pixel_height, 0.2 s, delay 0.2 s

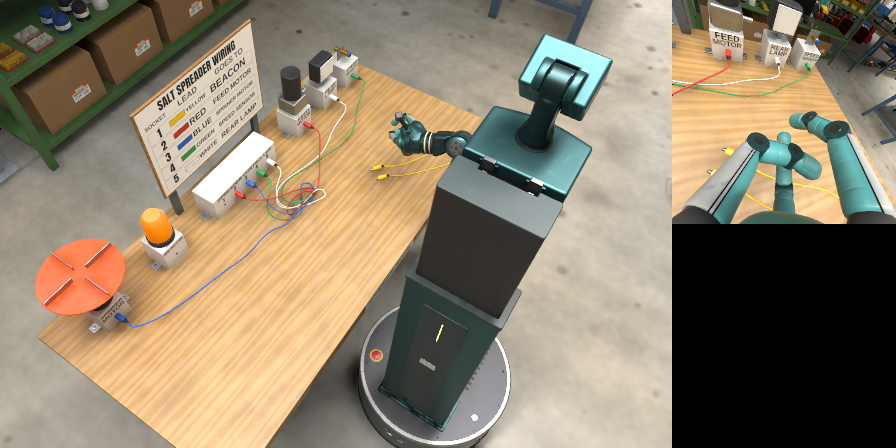R 168 1180 1144, -41 46 79, 91 10 41, 25, tips 0 30 107, 14 8 153, -14 8 152. Base. Camera 1320, 0 83 56, 100 0 0

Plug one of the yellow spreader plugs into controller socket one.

R396139101442479512499t500500499i500500500m500500499
